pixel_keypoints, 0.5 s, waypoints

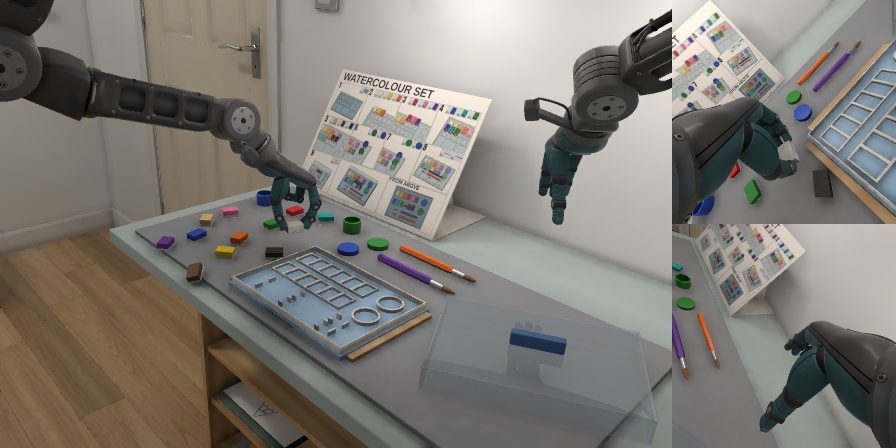R 329 -34 905, -3 92 40, 19 -39 90, 96, tips 15 -12 123, 21 106 124, 4 106 125, -13 107 122. L -76 -4 1096, -3 92 40, -91 14 -39, 27, tips 15 -26 124, 24 -68 126, 6 -68 126, -10 -41 59. Base. Camera 507, 3 -91 -41

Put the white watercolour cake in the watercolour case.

R729350499720487500710447500 L473424449464525450479518453t501484496i499509498m500507498r500498497 B500500500
